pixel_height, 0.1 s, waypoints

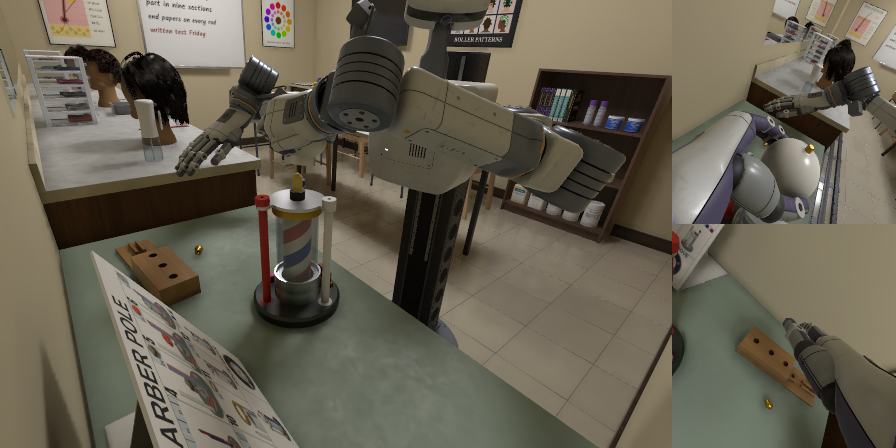R -229 247 751, 0 100 0, -66 0 -75, 29, tips 55 104 74, 27 143 97, 4 153 102, -18 144 98, -40 123 85. L -46 117 566, 12 54 83, 99 2 -16, 68, tips 15 -6 124, 23 -89 125, 6 -88 125, -10 -42 56, -22 -42 51. Base. Camera 470, 2 44 90, 100 -5 0

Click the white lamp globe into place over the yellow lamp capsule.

R229171223499499500499t501500499i500500500m500500500r500500500 L295149323518497495485t501482499i499510500m500510499r500500500l500500500 B500500500
